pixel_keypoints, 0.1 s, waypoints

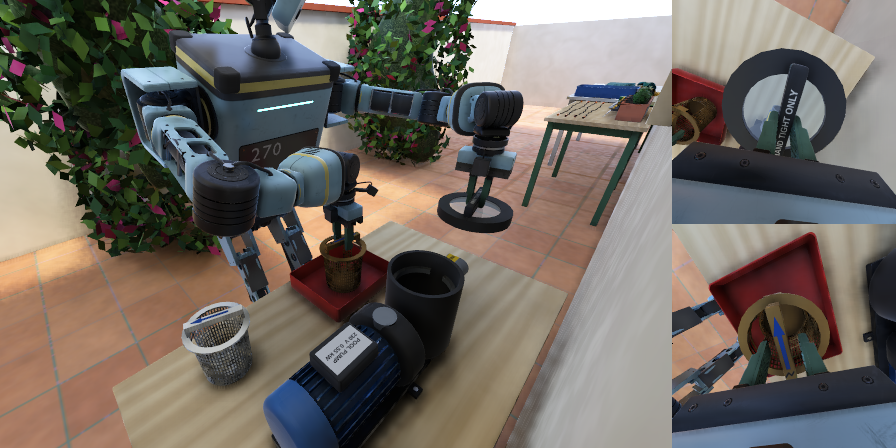R 19 46 805, 4 86 50, 57 39 -72, 40. L 336 -56 717, 2 87 50, 81 28 -51, 17. Base. Camera 592, -3 -86 -50

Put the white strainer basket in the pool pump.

R501438458495495465511511456 L649389500642465506634461493 B500500500
